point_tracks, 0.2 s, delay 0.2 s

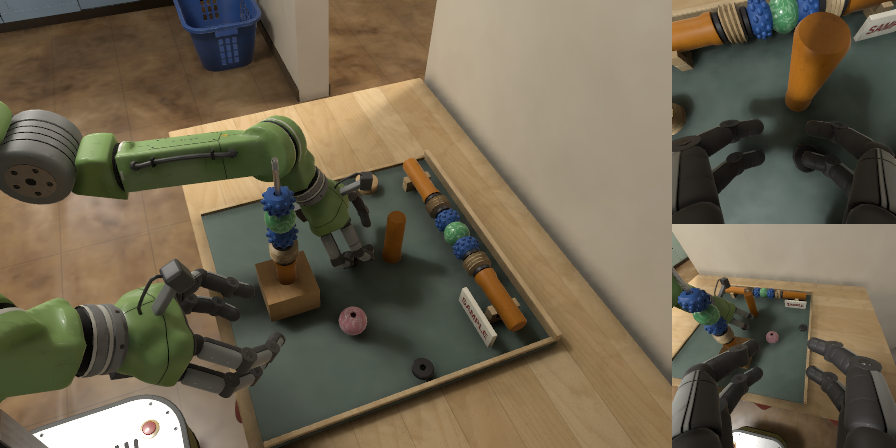R -93 111 566, 68 8 73, 52 65 -55, 53, tips 18 -34 146, 18 34 147, -18 34 147, -18 -34 147. L 43 31 900, 52 54 66, 3 76 -65, 40, tips 18 28 131, 18 -28 130, -18 -28 131, -18 27 130. Base. Camera 731, 1 -65 -76
0: (143.4, 334.6, 0.478)
1: (234.6, 301.0, 0.586)
2: (263.7, 352.5, 0.546)
3: (0.018, -0.034, 0.146)
4: (0.018, 0.034, 0.147)
5: (-0.018, 0.034, 0.147)
6: (-0.018, -0.034, 0.147)
10: (322.2, 201.3, 0.821)
11: (361.1, 255.5, 0.880)
12: (358.9, 227.9, 0.919)
13: (0.018, 0.028, 0.131)
14: (0.018, -0.028, 0.130)
15: (-0.018, -0.028, 0.131)
16: (-0.018, 0.027, 0.130)
base: (0.000, 0.000, 0.000)

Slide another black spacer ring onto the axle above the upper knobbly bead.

0: (144.0, 334.3, 0.478)
1: (235.0, 300.8, 0.586)
2: (264.2, 352.4, 0.547)
4: (0.018, 0.035, 0.147)
5: (-0.018, 0.034, 0.146)
6: (-0.018, -0.034, 0.146)
10: (322.7, 200.8, 0.819)
11: (361.7, 255.0, 0.879)
12: (359.4, 227.3, 0.918)
13: (0.018, 0.029, 0.131)
14: (0.018, -0.029, 0.130)
16: (-0.018, 0.029, 0.132)
